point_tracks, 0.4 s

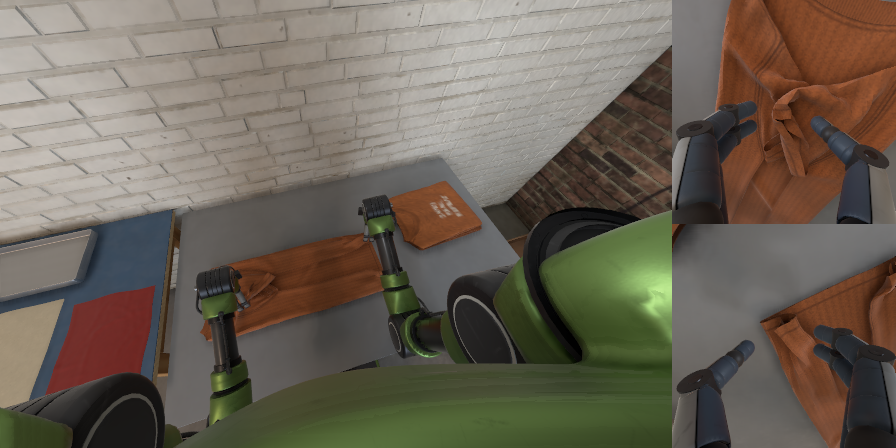R 126 23 894, 1 57 82, -5 82 -57, 65, tips 0 -42 146, 12 40 146, -12 40 147. L -329 248 774, 4 65 76, -53 -63 56, 59, tips 0 39 145, 12 -38 147, -12 -38 147. Base. Head -15 58. Camera 855, 0 -53 -85
0: (370.3, 210.2, 0.796)
1: (366.3, 220.1, 0.918)
2: (366.9, 237.9, 0.870)
3: (0.000, -0.042, 0.146)
4: (0.012, 0.040, 0.146)
5: (-0.012, 0.040, 0.147)
10: (225.3, 279.0, 0.682)
11: (236.4, 285.7, 0.796)
12: (243.2, 304.4, 0.751)
13: (0.000, 0.039, 0.145)
14: (0.012, -0.038, 0.147)
15: (-0.012, -0.038, 0.147)
base: (0.000, 0.000, 0.000)
head: (-0.260, 1.013)

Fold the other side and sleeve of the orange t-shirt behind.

0: (370.3, 210.2, 0.796)
1: (366.3, 220.1, 0.918)
2: (366.9, 238.0, 0.870)
4: (0.012, 0.041, 0.146)
10: (228.0, 283.6, 0.692)
11: (238.4, 287.4, 0.808)
12: (245.6, 306.5, 0.767)
